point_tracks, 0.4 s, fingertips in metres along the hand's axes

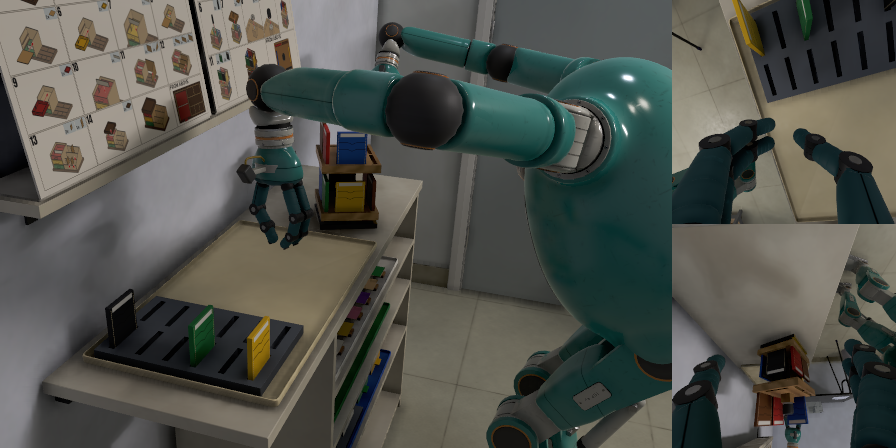R 102 -263 1709, -19 97 -17, 95 14 -27, 126, tips 0 -75 146, 12 74 147, -12 74 147. L -88 19 1077, 4 96 28, -80 -13 59, 19, tips 0 19 145, 12 -18 147, -12 -18 146. Base. Camera 611, 3 -92 -40
0: (383.3, 76.2, 1.729)
1: (347.5, 117.0, 1.728)
2: (403.0, 122.8, 1.689)
3 thumb: (0.000, -0.075, 0.146)
4 index: (0.012, 0.074, 0.147)
5 middle: (-0.012, 0.074, 0.147)
10: (275.1, 161.5, 1.044)
11: (271.0, 233.1, 1.089)
12: (289.4, 236.7, 1.066)
13 thumb: (0.000, 0.019, 0.145)
14 index: (0.012, -0.018, 0.147)
15 middle: (-0.012, -0.018, 0.146)
base: (0.000, 0.000, 0.000)

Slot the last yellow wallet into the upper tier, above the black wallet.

0: (383.3, 76.1, 1.729)
1: (347.4, 117.0, 1.728)
2: (402.9, 122.8, 1.689)
10: (259.5, 207.1, 0.953)
11: (248.8, 285.0, 0.989)
12: (272.7, 288.7, 0.975)
14 index: (0.012, -0.018, 0.146)
15 middle: (-0.012, -0.019, 0.147)
